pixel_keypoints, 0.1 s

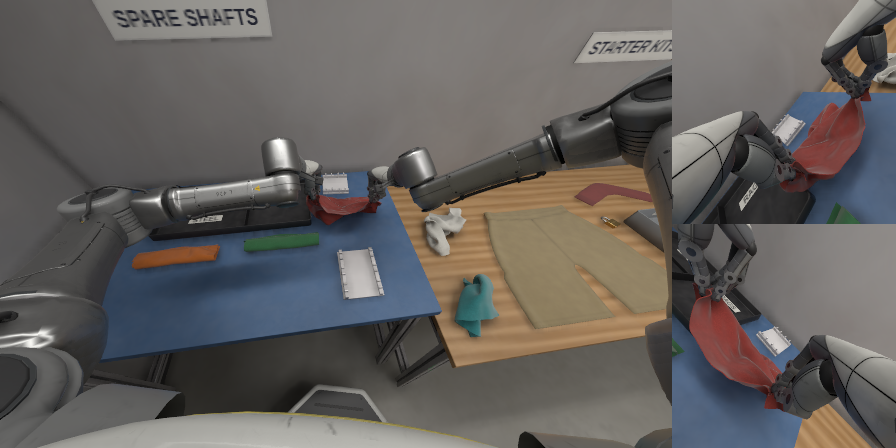R 125 -84 737, -1 60 80, -36 -75 56, 0, tips 18 46 131, 25 52 135, 5 49 135, -12 52 131. L -70 -96 710, 0 61 79, -32 75 -57, 0, tips 17 -42 135, 25 -54 136, 8 -54 135, -11 -52 132. Base. Head 5 48. Camera 629, 0 -67 -75

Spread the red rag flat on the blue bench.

R546406466540455472537448472t503529484i493478488m499490493r500500500 L472401486474453486477443493t506456476i494523488m498511494r500499500 B500500500
